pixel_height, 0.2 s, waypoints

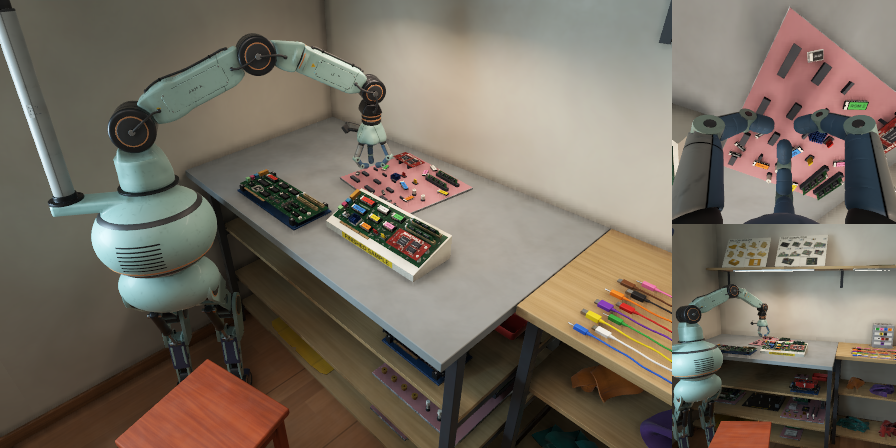R 70 731 1419, -1 100 -1, 85 2 53, 25, tips 0 -20 132, 17 10 132, -17 10 132. Base. Camera 805, -3 55 83, 100 6 0

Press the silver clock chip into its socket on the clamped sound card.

R377166071501501499501t500500500i500500500m500500500 B500500500
